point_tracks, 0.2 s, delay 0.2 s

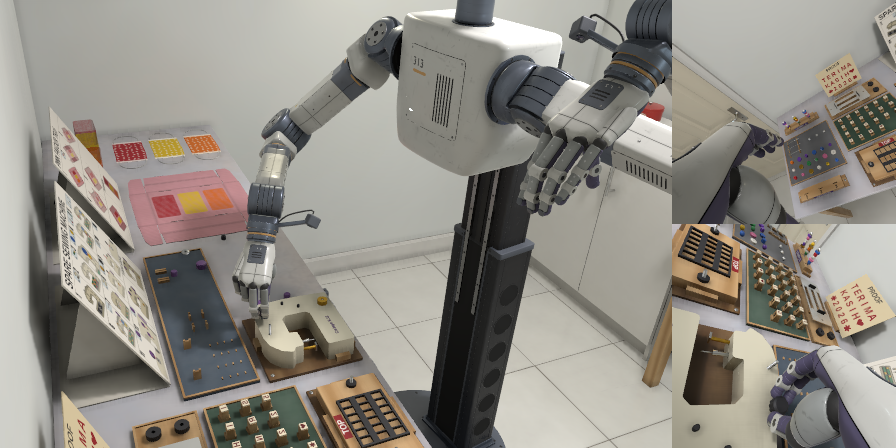R -151 173 1306, -5 88 47, -13 47 -88, 13, tips 15 32 124, 24 60 125, 7 61 125, -10 42 56, -22 42 51. L 277 -43 781, -4 88 48, 85 -22 48, 96, tips 15 12 123, 21 -106 124, 4 -106 125, -13 -107 122, -28 -104 102. Base. Camera 859, 4 -88 -48
0: (261.0, 257.6, 1.250)
1: (263.3, 302.7, 1.321)
2: (259.6, 312.2, 1.292)
3: (0.015, 0.032, 0.124)
4: (0.024, 0.060, 0.125)
5: (0.007, 0.061, 0.125)
6: (-0.010, 0.042, 0.056)
7: (-0.022, 0.042, 0.051)
10: (582.9, 92.4, 0.724)
11: (591.6, 178.8, 0.809)
12: (527.5, 197.2, 0.753)
13: (0.015, 0.012, 0.123)
14: (0.021, -0.106, 0.124)
15: (0.004, -0.106, 0.125)
16: (-0.013, -0.107, 0.122)
17: (-0.028, -0.104, 0.102)
base: (0.000, 0.000, 0.000)

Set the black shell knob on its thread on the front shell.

0: (261.3, 260.5, 1.253)
1: (262.8, 307.2, 1.319)
2: (260.6, 312.9, 1.301)
3: (0.016, 0.045, 0.120)
4: (0.023, 0.053, 0.123)
5: (0.006, 0.055, 0.123)
6: (-0.010, 0.043, 0.056)
10: (582.9, 92.5, 0.724)
11: (591.6, 178.9, 0.809)
12: (527.5, 197.3, 0.753)
